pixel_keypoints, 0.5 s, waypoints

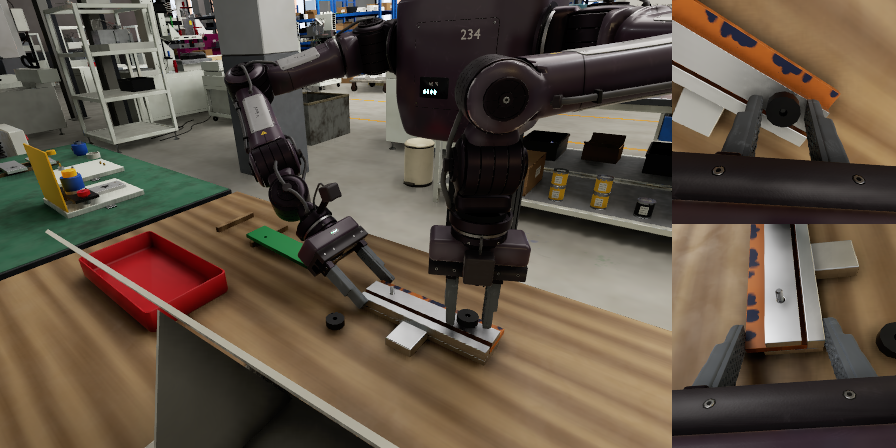R 59 102 634, 66 70 -27, -65 36 -67, 63. L 176 121 530, 5 90 44, 97 6 -23, 35. Base. Camera 1240, -5 -90 -43

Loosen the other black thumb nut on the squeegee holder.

R487514500549579491523610508 L639515500645651469616618530 B500500500
